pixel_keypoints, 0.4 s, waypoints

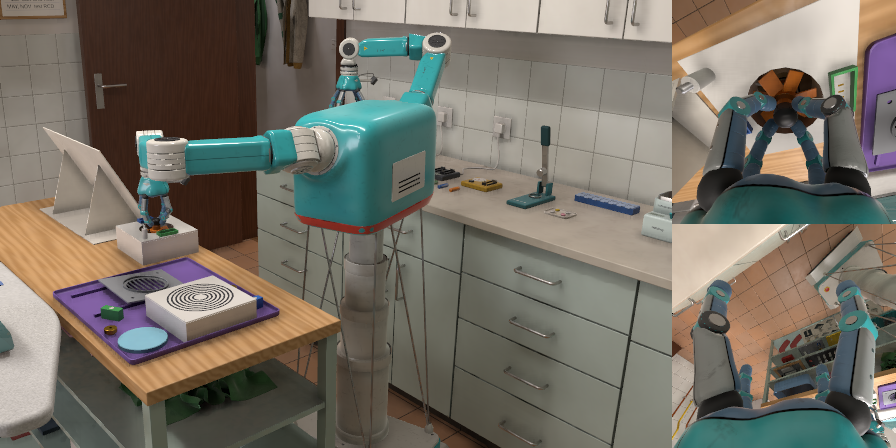R 43 -386 2462, -1 95 32, -54 26 -80, 126, tips 0 -73 123, 72 0 123, 0 72 123, -72 0 123. L -493 -11 1955, -1 95 31, 91 13 -38, 26, tips 0 21 122, 21 0 123, 0 -18 122, -20 0 123. Base. Camera 710, 1 -95 -32

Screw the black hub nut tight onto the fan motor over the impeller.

R512279500i500500500r500500500 L317428499330489510310494488t500501500i502500500m500496500r498500500 B500500500
